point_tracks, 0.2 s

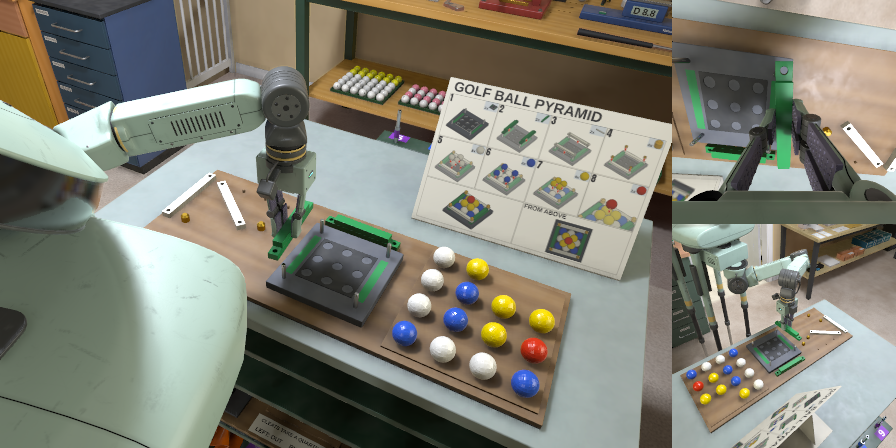R -84 2 919, -4 77 64, -94 -25 24, 18. Base. Camera 703, 4 -77 -64
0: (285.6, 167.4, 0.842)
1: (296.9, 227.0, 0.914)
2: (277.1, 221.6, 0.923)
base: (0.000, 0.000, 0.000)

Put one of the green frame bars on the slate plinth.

0: (292.1, 170.0, 0.842)
1: (298.0, 228.4, 0.916)
2: (287.9, 224.7, 0.922)
